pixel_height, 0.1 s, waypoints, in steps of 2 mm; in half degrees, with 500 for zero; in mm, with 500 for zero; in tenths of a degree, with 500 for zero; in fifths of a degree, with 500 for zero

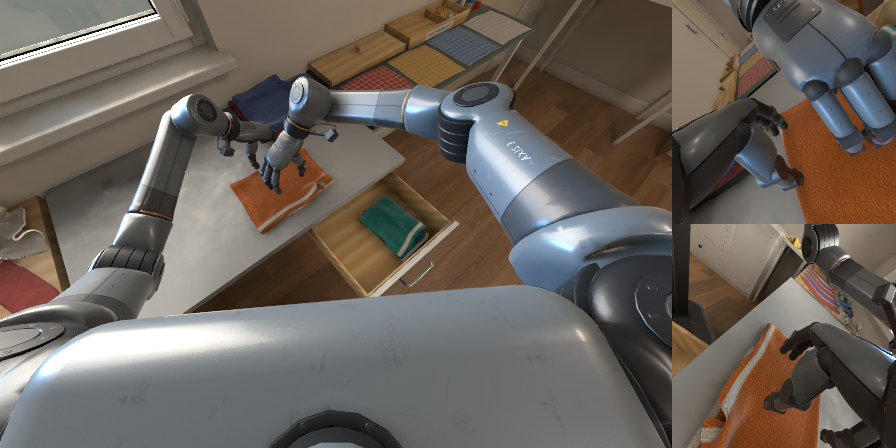R -135 521 395, -3 100 -2, -77 -3 -64, 69, tips 17 3 124, 27 89 125, 6 90 125, -16 90 121. L -205 523 481, 2 100 1, -77 3 -64, 70, tips 17 -3 123, 27 -89 124, 6 -90 125, -16 -90 121. Base. Head -5 64. Camera 1356, 0 90 44, 100 0 0

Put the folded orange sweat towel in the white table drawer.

R288185409500500500499t500500500i500500500m500500500r500500500 L269161408500500500499t500500500i500500500m500500500r500501500 B500500500 E502499
